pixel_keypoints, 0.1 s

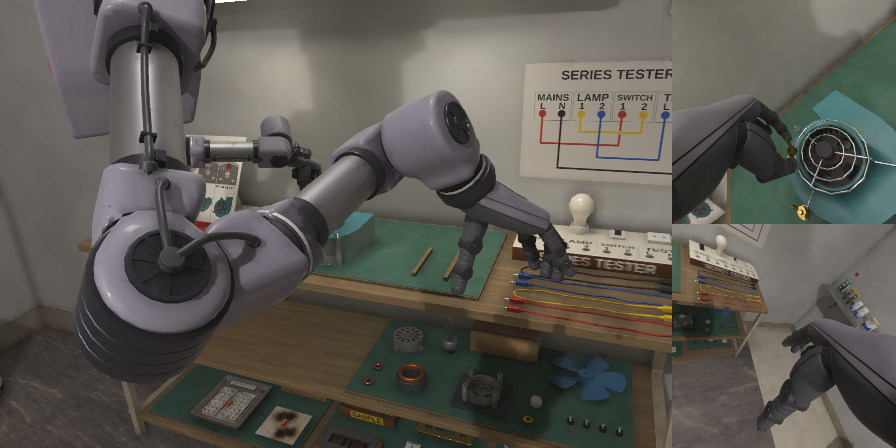R 203 63 676, 8 92 38, 94 -19 28, 96, tips 15 -12 123, 26 105 124, 5 106 125, -16 106 122, -40 102 103. L -69 -80 1509, 7 92 39, -51 37 -78, 14, tips 14 -27 124, 22 -66 125, 5 -45 63, -12 -43 55, -28 -40 51. Base. Camera 667, -8 -92 -38

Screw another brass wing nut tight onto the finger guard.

R667436500t500500500i500500500m500500500r500500500l500500500 L470392498473456501476453494t501489498i499511497m500501501r500500500l500500500 B500500500
